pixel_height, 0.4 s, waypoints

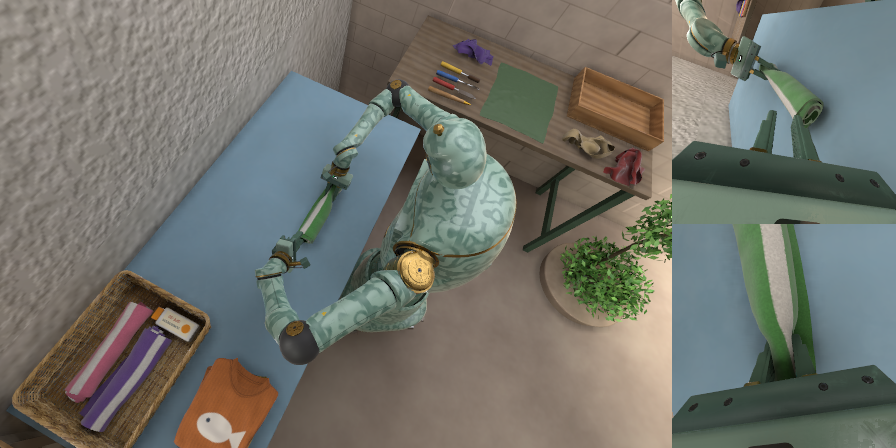R 113 1127 658, -17 91 -37, -90 1 43, 22. L -2 1043 436, 39 46 80, 6 86 -51, 22. Base. Camera 1148, 11 90 43, 99 -12 0

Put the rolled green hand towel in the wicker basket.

R329195020500500500496 L298237105533538566509 B500500500
